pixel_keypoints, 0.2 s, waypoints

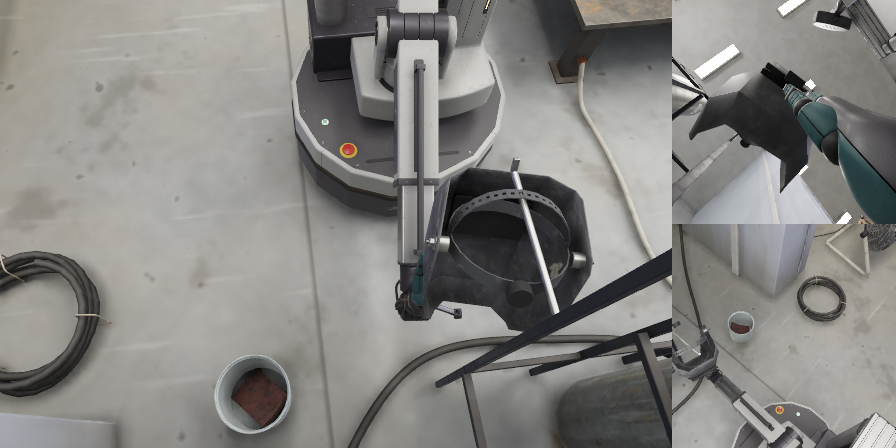R 217 143 972, 2 27 -96, 11 -96 -27, 26, tips 55 104 75, 27 140 92, 4 150 97, -17 141 93, -39 120 82. Camera 1433, 1 -39 -92

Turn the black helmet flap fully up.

R615576481629625478632591479t500501500i500500500m500500500l500500500
